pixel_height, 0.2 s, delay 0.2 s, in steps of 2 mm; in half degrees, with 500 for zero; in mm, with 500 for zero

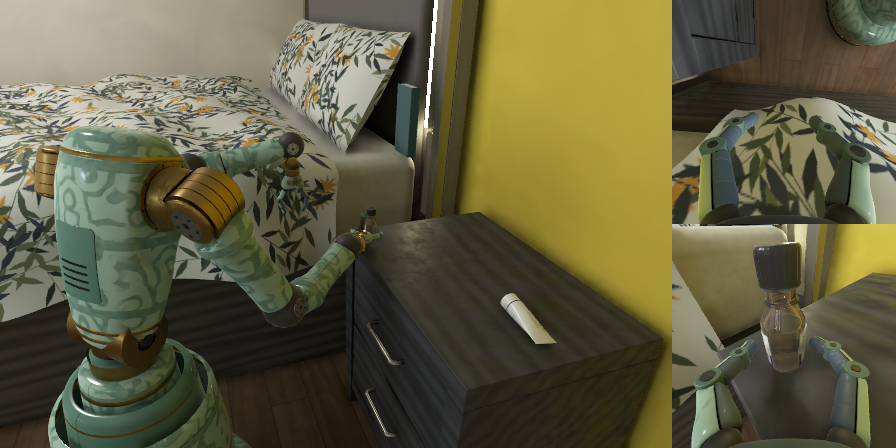R 89 555 1107, 37 20 91, 93 0 -37, 41, tips 0 -26 96, 0 25 97. L -112 494 1111, 0 100 0, -94 0 -33, 40, tips 0 26 97, 0 -25 97. Camera 1180, 0 44 90, 100 0 0

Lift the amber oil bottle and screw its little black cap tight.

R369229313500500500484t500512501i500488500 L293208343500500500501t500500500i500500500
